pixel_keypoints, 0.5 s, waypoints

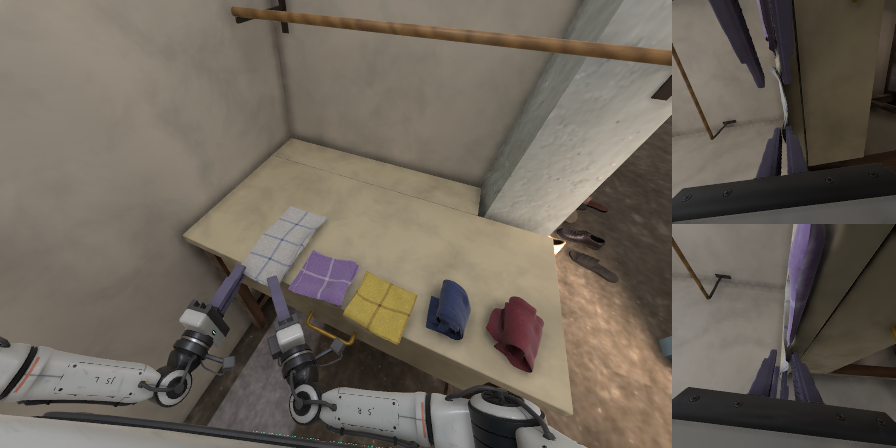R -151 151 616, -41 -66 63, -2 70 71, 27. L -244 122 644, 26 -70 67, -2 69 73, 8. Base. Head 6 49. Camera 1355, 0 -66 -75

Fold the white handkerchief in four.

R452656494438587521438595487 L375630484405574497404566508
